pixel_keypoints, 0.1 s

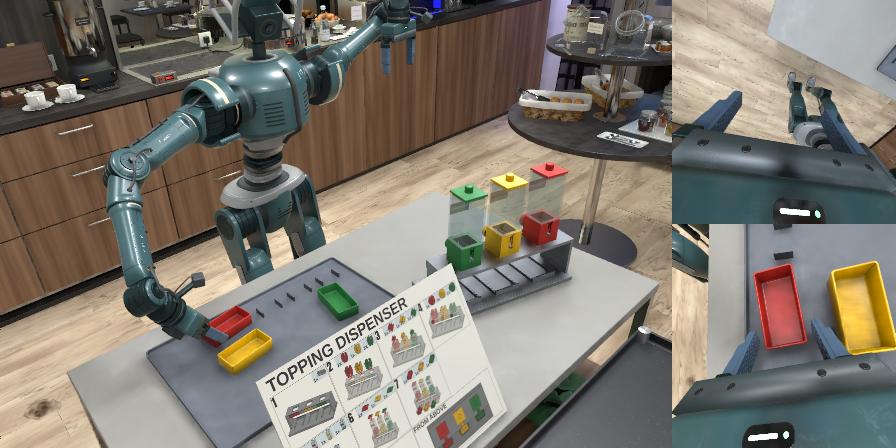R -281 238 1207, 44 45 78, 75 29 -59, 73. L 183 -467 1578, 6 86 50, -64 42 -64, 110. Base. Camera 831, -6 -86 -50

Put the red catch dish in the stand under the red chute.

R339632501 L561198500 B500500500
